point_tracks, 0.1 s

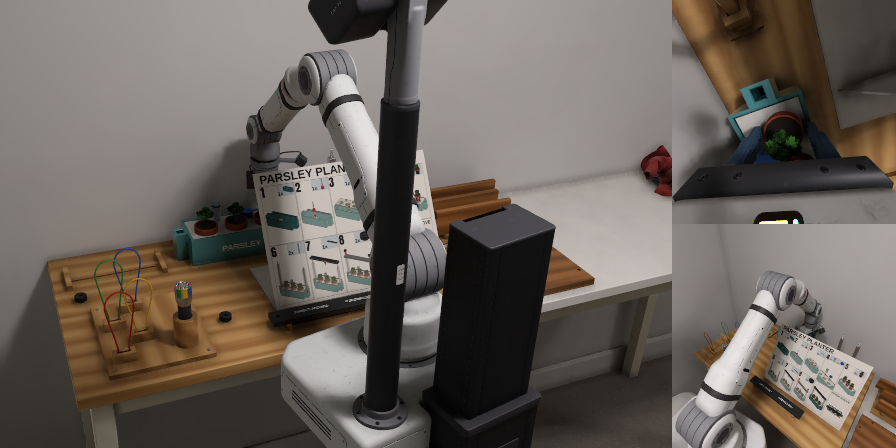R -172 -24 1977, -3 88 47, 14 46 -87, 65. Base. Camera 984, 3 -89 -46
0: (264.1, 168.5, 1.921)
1: (263.7, 205.7, 2.014)
2: (265.9, 221.3, 1.940)
base: (0.000, 0.000, 0.000)

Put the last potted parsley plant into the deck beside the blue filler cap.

0: (264.4, 153.8, 1.903)
1: (264.0, 191.8, 1.996)
2: (266.2, 207.2, 1.922)
base: (0.000, 0.000, -0.001)
